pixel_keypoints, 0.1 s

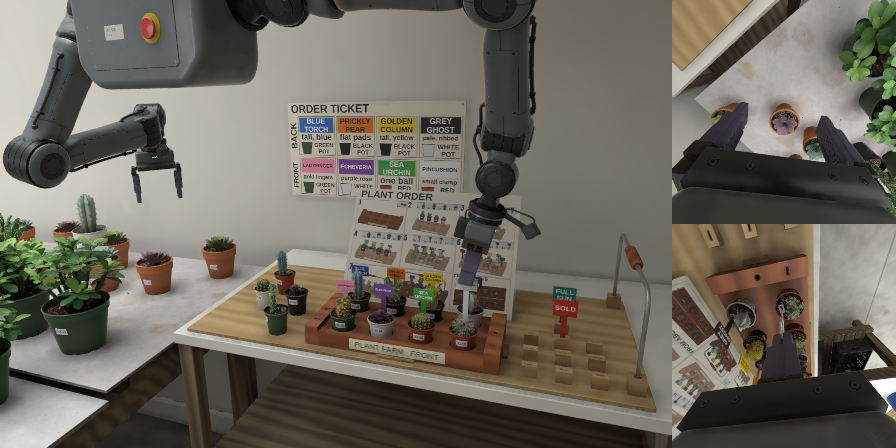R 257 105 1023, -18 92 35, -36 26 -89, 1. L -478 -77 1411, 3 96 27, -92 14 -37, 94. Base. Camera 567, -3 -96 -27

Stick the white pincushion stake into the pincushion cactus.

R646499502630580499628584504
